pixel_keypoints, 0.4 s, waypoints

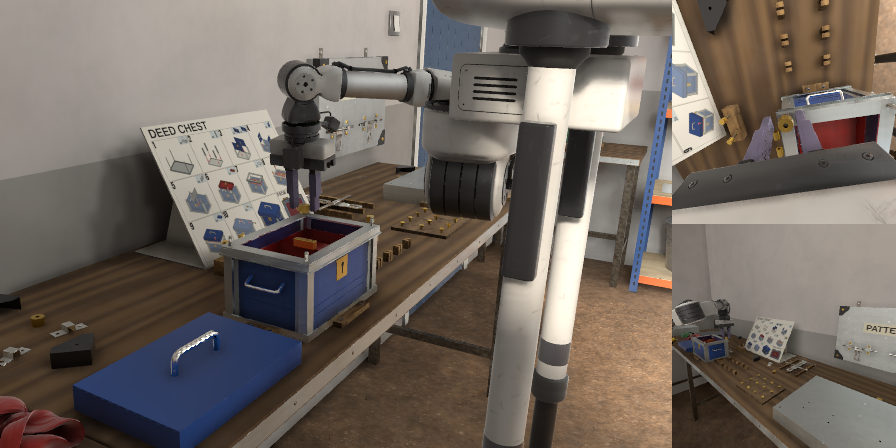R -59 -40 1188, 2 93 37, 90 14 -41, 32. Base. Camera 445, 2 -96 -28

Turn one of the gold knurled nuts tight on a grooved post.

R468372503454469481480466515 B500500500
